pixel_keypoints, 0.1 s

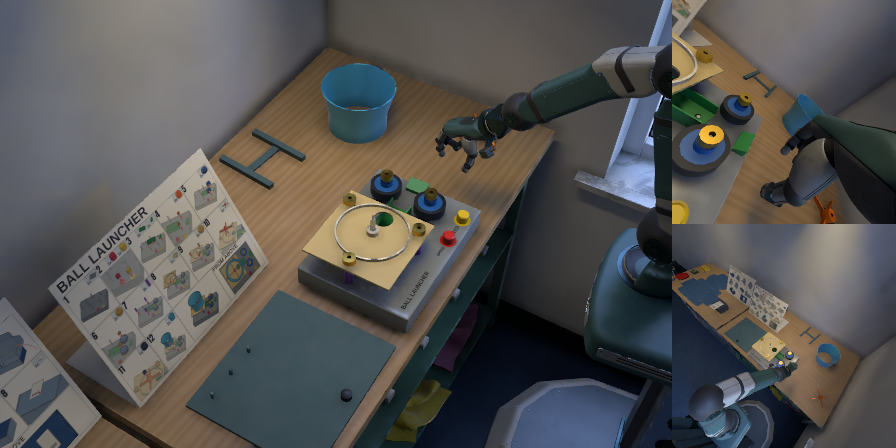R 258 -142 1852, -6 64 77, -73 -55 41, 31, tips 15 15 124, 15 79 126, 6 43 74. Base. Camera 2249, 0 -68 -74

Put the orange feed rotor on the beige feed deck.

R631322524635389523615370525t500500500i500500500m500500500 B500500500
